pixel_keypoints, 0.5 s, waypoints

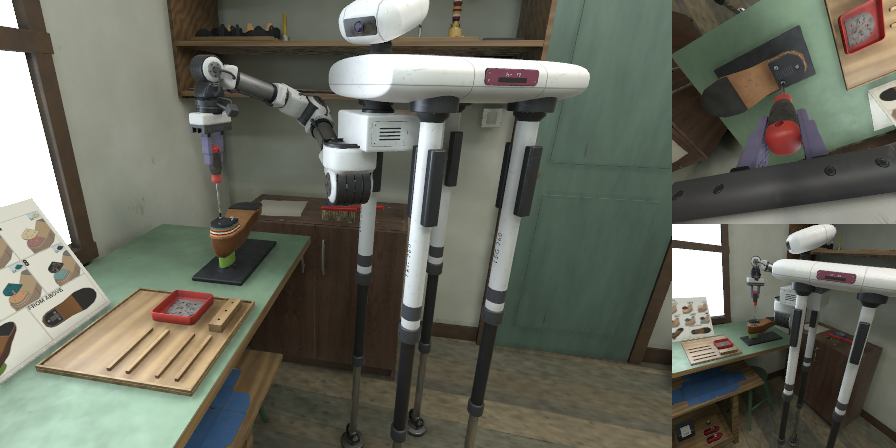R -329 -176 1009, -5 93 36, -37 32 -87, 31. Base. Camera 521, 2 -94 -35

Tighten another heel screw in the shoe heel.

R373334500386403480371402525 B500500500
